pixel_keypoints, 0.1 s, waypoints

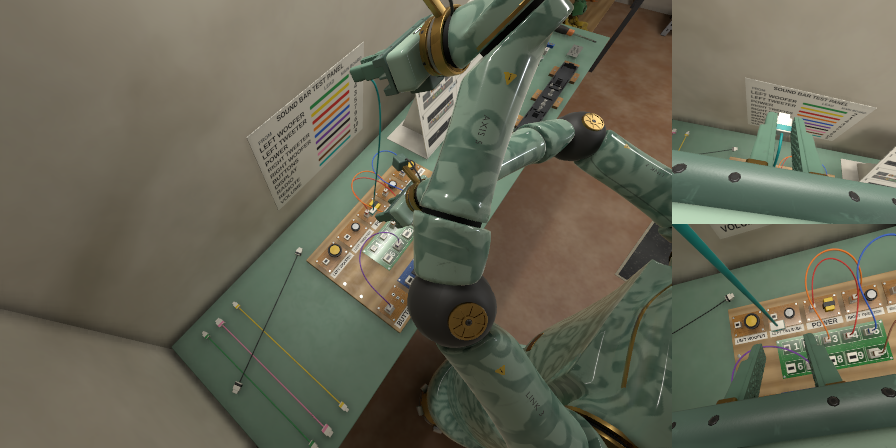R 123 -34 728, -36 13 92, 63 -70 35, 44. L 43 -232 454, -62 -18 76, 63 -70 35, 17. Base. Camera 869, -6 -49 -87

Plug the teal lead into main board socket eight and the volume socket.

R565466551531493544545467543 L597236500531262493523273506 B500500500
